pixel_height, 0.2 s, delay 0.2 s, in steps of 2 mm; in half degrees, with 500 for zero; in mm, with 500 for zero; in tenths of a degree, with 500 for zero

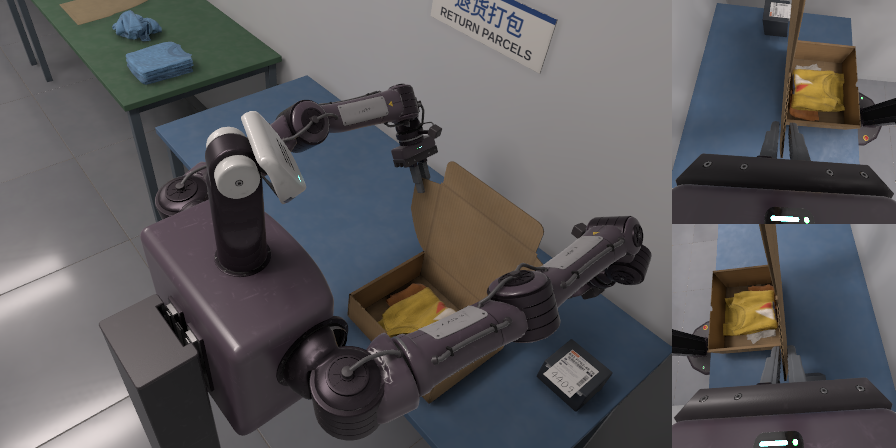R 503 938 783, -32 85 43, 80 1 60, 10. L 260 938 1104, 32 85 -42, -80 0 -61, 13. Base. Camera 2042, 2 70 71, 100 -4 0

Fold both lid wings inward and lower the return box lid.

R548286552500514499501 L421186552500486500497 B500500500
